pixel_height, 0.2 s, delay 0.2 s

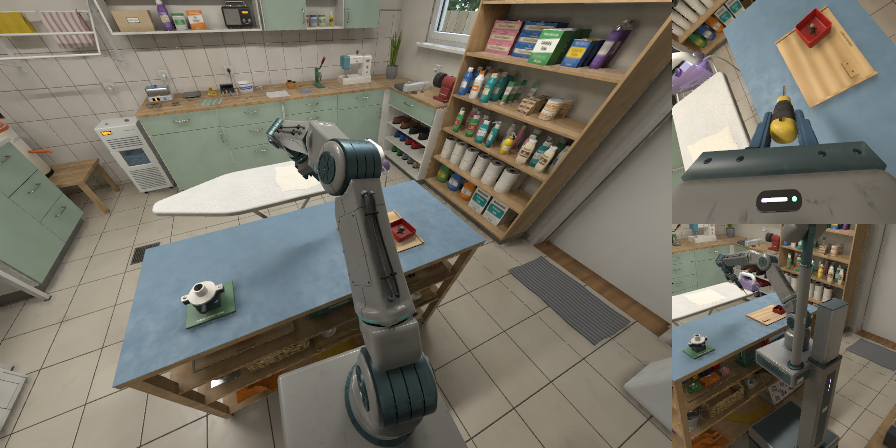R -43 453 716, 53 81 23, 2 26 -96, 31. Base. Head -18 44. Camera 708, 0 70 72, 100 0 0

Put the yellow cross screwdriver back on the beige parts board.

R349182227488479484491 B500500500
